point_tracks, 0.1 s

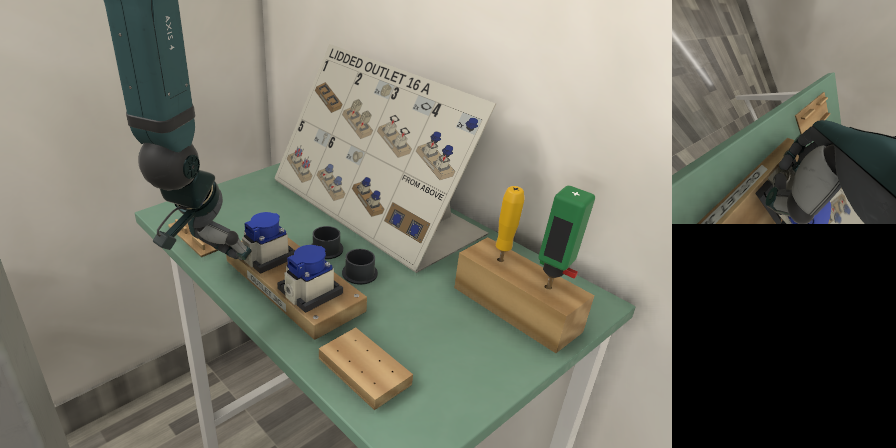R -149 53 958, 66 62 43, -52 -4 85, 3, tips 18 31 107, 19 55 108, 7 43 74. Base. Camera 608, 1 -84 -54
0: (185.4, 209.1, 0.907)
1: (245.1, 256.6, 0.949)
2: (239.7, 255.3, 0.968)
3: (0.018, 0.031, 0.107)
4: (0.019, 0.055, 0.108)
5: (0.007, 0.043, 0.074)
base: (0.000, 0.000, 0.000)

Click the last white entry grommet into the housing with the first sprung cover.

0: (186.1, 209.2, 0.907)
1: (245.5, 256.5, 0.950)
2: (240.6, 255.4, 0.967)
3: (0.018, 0.034, 0.106)
4: (0.019, 0.053, 0.107)
